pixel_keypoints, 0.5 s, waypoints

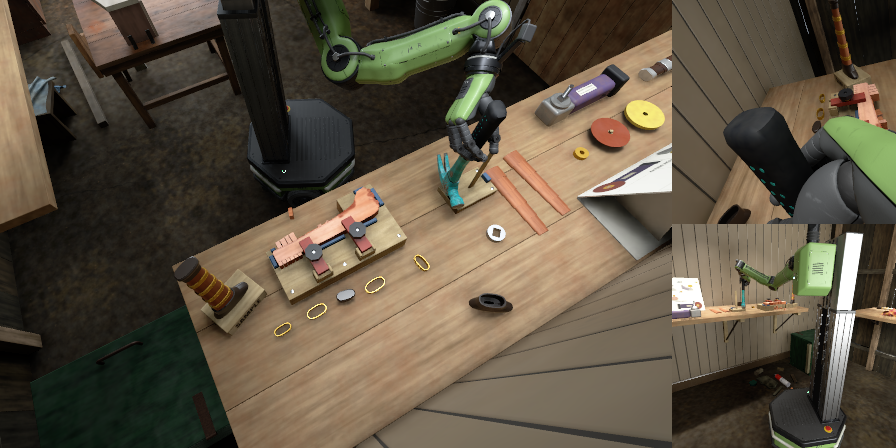R 284 -137 685, 47 84 26, -87 50 -4, 12, tips 15 33 125, 21 60 126, 4 60 126, -12 61 122. Base. Camera 1623, -1 -43 -90

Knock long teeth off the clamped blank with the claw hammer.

R624302500652386500644395500t501511498i499489498m500493499r500494500 B500500500
